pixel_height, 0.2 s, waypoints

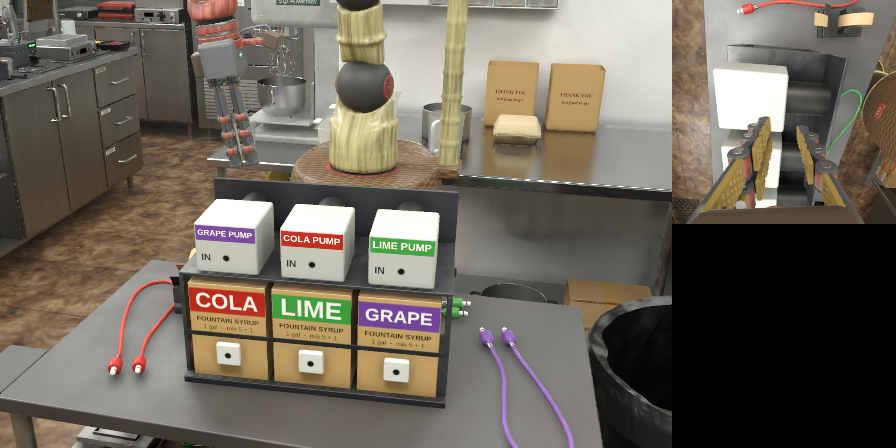R -146 329 1117, 17 99 0, 4 -1 100, 30. Base. Camera 697, 0 38 93, 100 0 0

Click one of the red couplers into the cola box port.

R173199288497560494498 B500500500
